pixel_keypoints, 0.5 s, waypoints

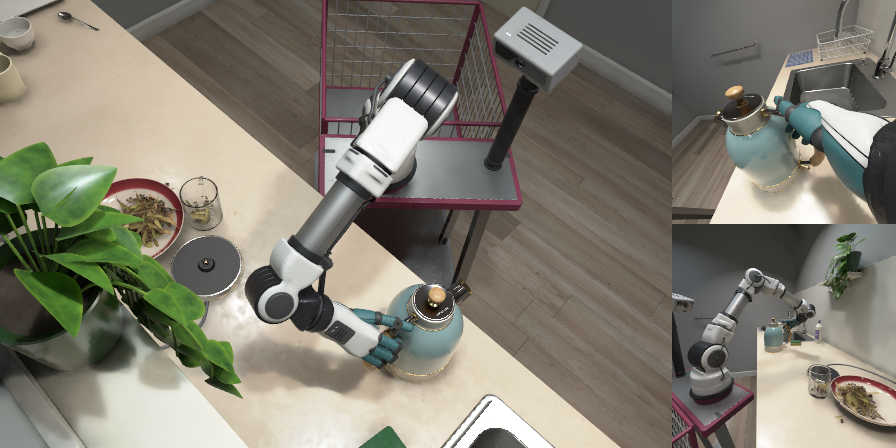R 79 172 1008, 47 -3 88, 63 71 -31, 0, tips 65 96 79, 23 81 105, 4 84 111, -14 80 106. Camera 1099, 5 -54 -84

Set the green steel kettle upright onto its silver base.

R498633516523593511530607516t500500500i500500501m500500500r501497499
